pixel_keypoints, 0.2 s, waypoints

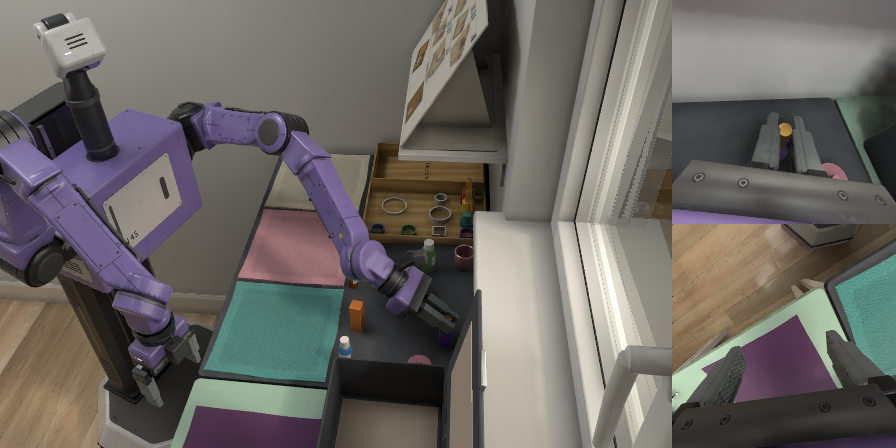R -290 272 1152, 7 75 66, 49 -60 63, 94. L 223 193 1278, 81 58 5, -41 62 -67, 15. Base. Camera 1829, -7 -75 -66

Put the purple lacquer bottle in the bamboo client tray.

R321661500 L559573485606634487610618484 B500500500
